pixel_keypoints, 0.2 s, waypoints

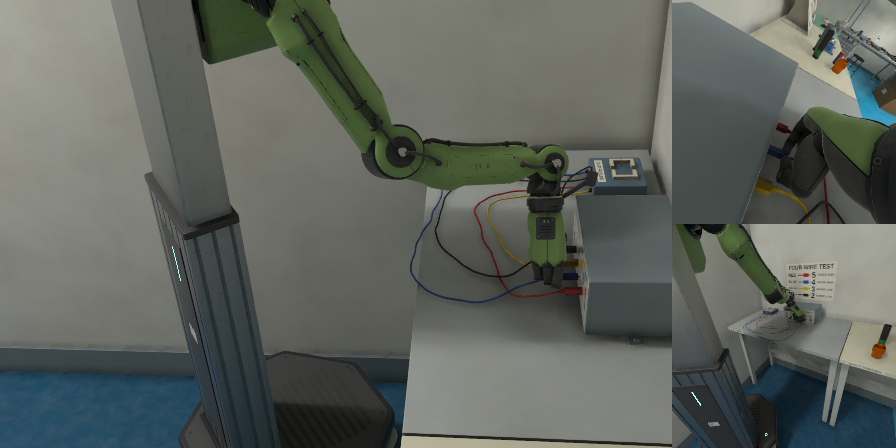R 406 105 1623, 22 74 64, -22 68 -70, 0, tips 15 37 105, 19 54 108, 7 44 66, -10 42 59. Base. Camera 1061, -9 -82 -56

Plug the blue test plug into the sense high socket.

R722511497728575498727586498t503506498i502493496m500501498r500500498 B500500500
